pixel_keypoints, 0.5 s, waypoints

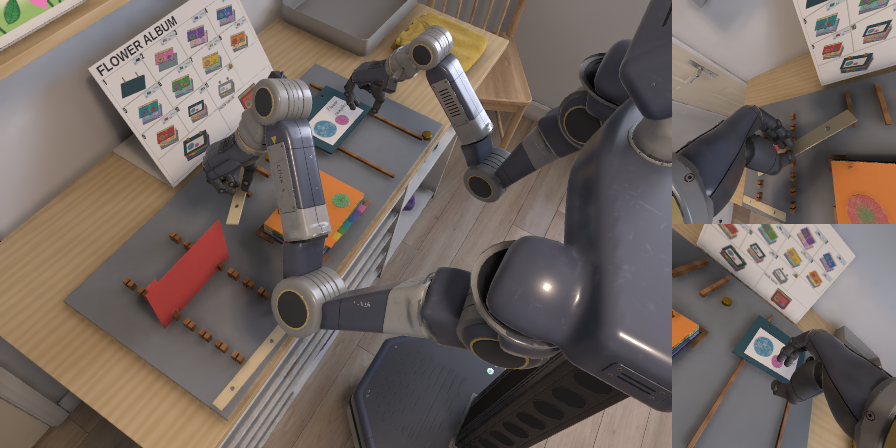R 63 -269 1169, -8 56 83, -84 -48 25, 30, tips 15 24 124, 23 69 125, 7 69 125, -10 40 66, -22 39 59. L -180 -71 924, 5 60 80, 100 3 -9, 5, tips 15 -34 124, 23 -52 124, 6 -57 126, -10 -42 58, -22 -41 52. Base. Camera 941, 7 -56 -83

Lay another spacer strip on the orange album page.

R533262500t500501500i500500500m500500501r500500500l500500500 L433372625448440608439437612t501494498i500500500m500504498r500500500l501500500 B500500500
